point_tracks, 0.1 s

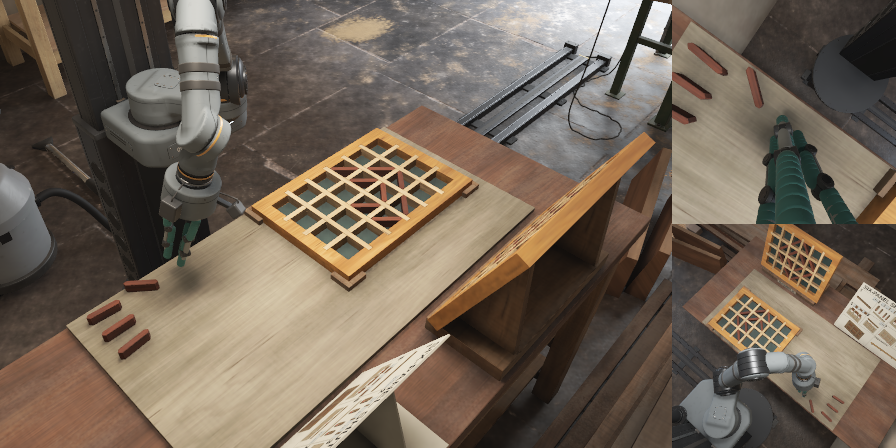R -313 58 1221, -31 71 63, -55 -68 49, 21. Base. Camera 963, 1 -72 -69
0: (186.1, 208.5, 1.145)
1: (181.0, 259.8, 1.211)
2: (172.3, 245.2, 1.231)
base: (0.000, 0.000, 0.000)

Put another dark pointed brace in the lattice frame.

0: (160.6, 216.7, 1.131)
1: (156.2, 268.4, 1.196)
2: (147.7, 253.5, 1.216)
